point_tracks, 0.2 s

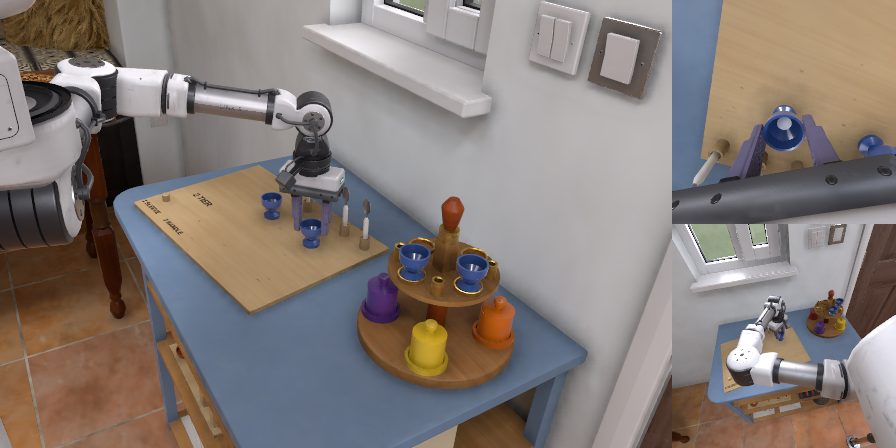R -47 3 1142, -3 86 52, -95 -18 24, 43. Base. Camera 644, 3 -86 -51
0: (311.2, 167.8, 1.080)
1: (326.4, 227.8, 1.134)
2: (295.0, 221.7, 1.150)
base: (0.000, 0.000, 0.000)

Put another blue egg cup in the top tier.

0: (311.8, 164.9, 1.076)
1: (324.7, 224.8, 1.131)
2: (297.6, 219.6, 1.144)
